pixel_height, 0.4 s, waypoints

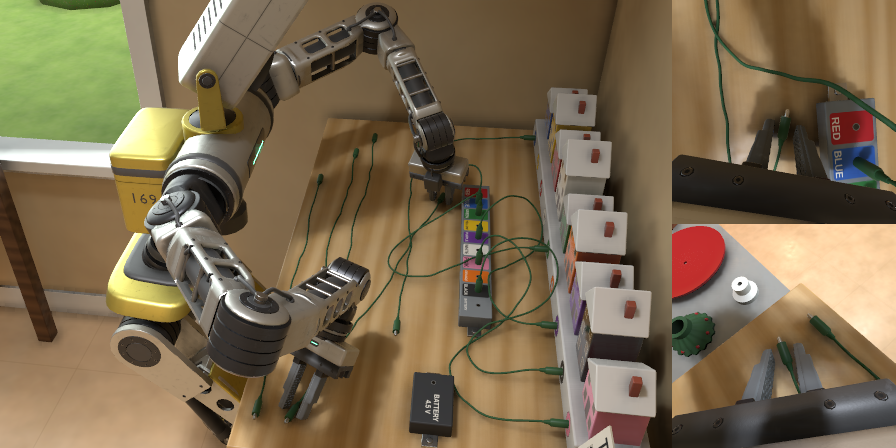R -78 935 757, -39 76 -52, -80 0 60, 25. L 207 936 1307, 15 94 31, 90 0 -43, 25. Base. Camera 951, -1 61 79, 100 2 0

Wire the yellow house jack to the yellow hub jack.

R295405014500500500475 L440196014500499500475 B500500500
